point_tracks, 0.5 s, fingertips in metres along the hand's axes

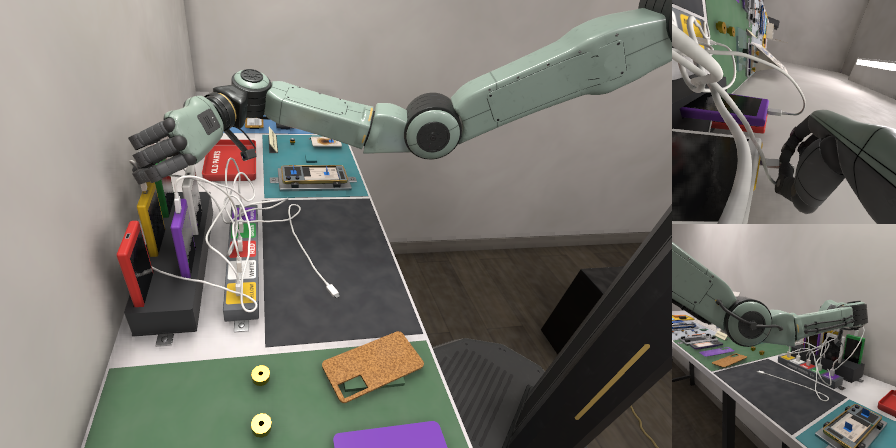R -316 -79 602, -87 47 -11, 30 33 -90, 0, tips 21 48 128, 27 60 130, 8 54 76, -14 52 68. Base. Camera 532, 9 -79 -61
0: (201.2, 137.4, 0.615)
1: (131.3, 170.7, 0.610)
2: (129.1, 173.5, 0.593)
3 thumb: (0.021, 0.048, 0.128)
4 index: (0.027, 0.060, 0.130)
5 middle: (0.008, 0.054, 0.076)
6 ring: (-0.014, 0.052, 0.068)
base: (0.000, 0.000, 0.000)

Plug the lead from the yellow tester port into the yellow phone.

0: (200.9, 136.5, 0.615)
1: (131.0, 169.9, 0.610)
2: (128.7, 172.6, 0.592)
3 thumb: (0.024, 0.061, 0.122)
4 index: (0.028, 0.049, 0.122)
